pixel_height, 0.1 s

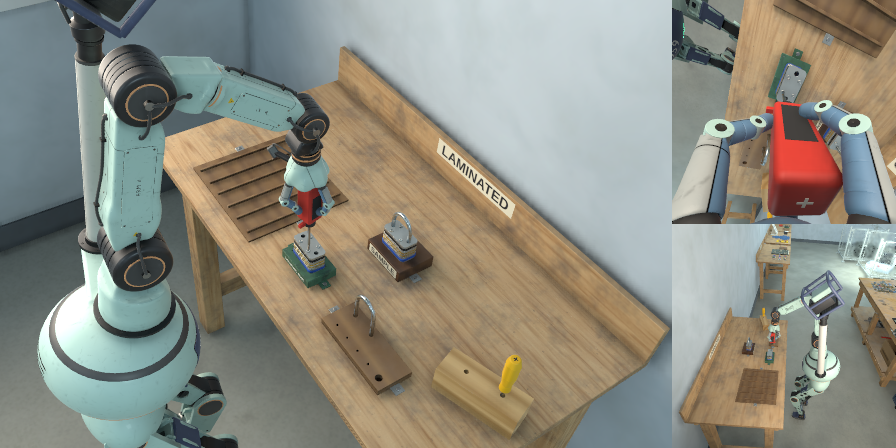R -6 1095 1122, 4 100 6, 91 -6 40, 37, tips 0 -20 144, 31 9 145, -19 19 145. Base. Camera 1317, 4 71 70, 100 -5 0

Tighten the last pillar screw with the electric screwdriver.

R307207218500501500485t502511495i450494471m535481476 B500500500
